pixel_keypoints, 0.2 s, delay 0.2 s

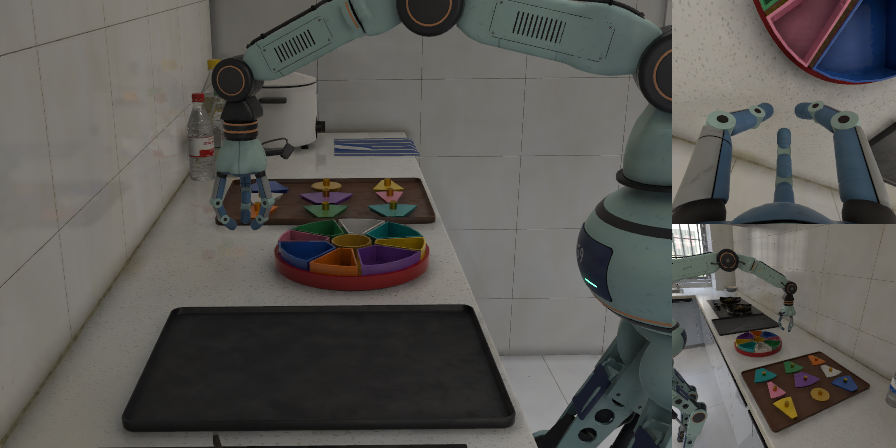R -163 -7 1441, 0 95 31, 1 30 -95, 29, tips 0 -23 147, 20 11 146, -20 11 146. Base. Camera 514, -1 -95 -30

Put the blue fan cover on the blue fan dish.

R405394500409485502406500498i500500500m500500500 B500443500
